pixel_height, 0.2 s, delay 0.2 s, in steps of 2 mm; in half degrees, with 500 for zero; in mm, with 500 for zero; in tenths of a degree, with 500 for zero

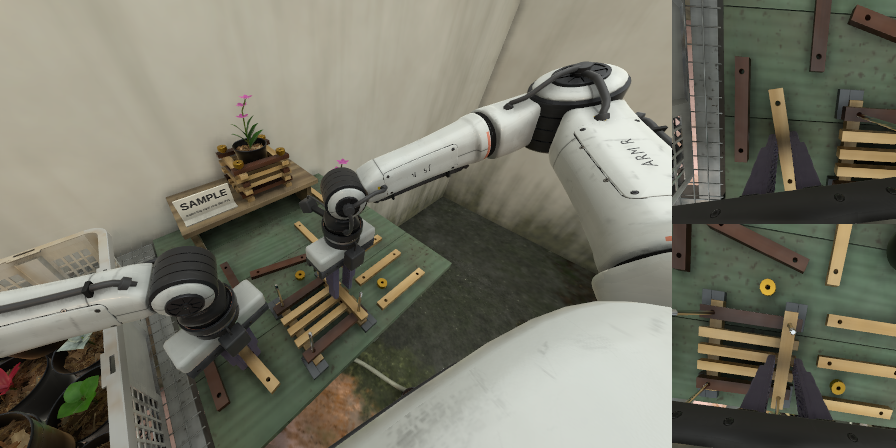R 11 453 275, 0 100 0, 77 0 64, 28. L -170 478 143, 0 100 0, 62 0 78, 19. Base. Camera 1304, 0 68 73, 100 0 0

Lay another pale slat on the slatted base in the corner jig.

R344273434500471500504 L254329450500506500481 B500500500
